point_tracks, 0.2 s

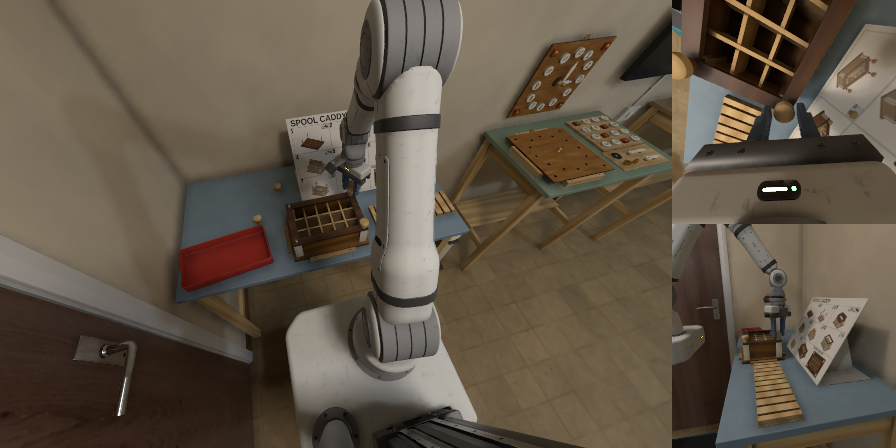R 51 -119 833, 1 58 82, -72 -56 40, 36. Base. Camera 738, 0 -56 -83
0: (351.7, 160.4, 0.734)
1: (356.1, 192.3, 0.821)
2: (343.9, 184.0, 0.844)
base: (0.000, 0.000, 0.000)

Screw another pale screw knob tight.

0: (351.9, 160.5, 0.735)
1: (358.0, 189.7, 0.829)
2: (342.1, 186.4, 0.838)
